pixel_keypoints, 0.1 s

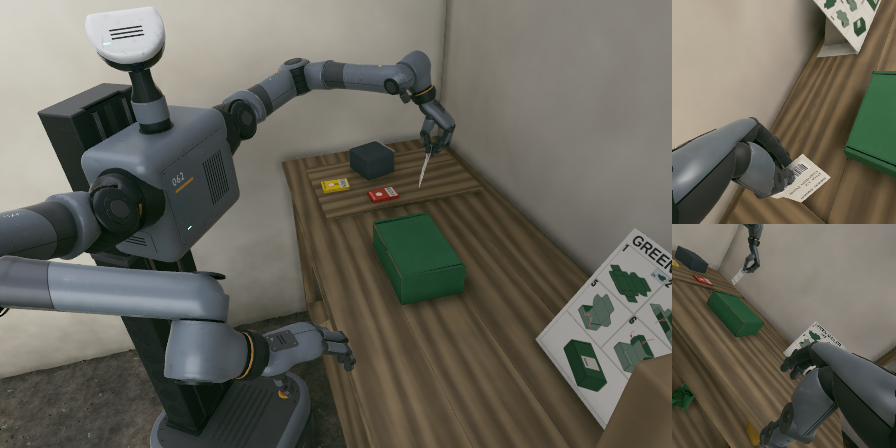R -37 229 725, 29 70 65, 81 -54 22, 78, tips 17 -1 123, 28 94 125, 6 94 125, -17 94 121. L 259 -203 1251, -15 76 63, -95 -29 13, 0, tips 17 -40 123, 24 -52 124, 6 -51 125, -13 -47 121. Base. Camera 1613, -6 -82 -57

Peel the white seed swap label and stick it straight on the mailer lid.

R448652500t500500500i500500500m500500500r500500500 L607338472590394482597399478t501488496i499506498m500505497r500500500 B500500500
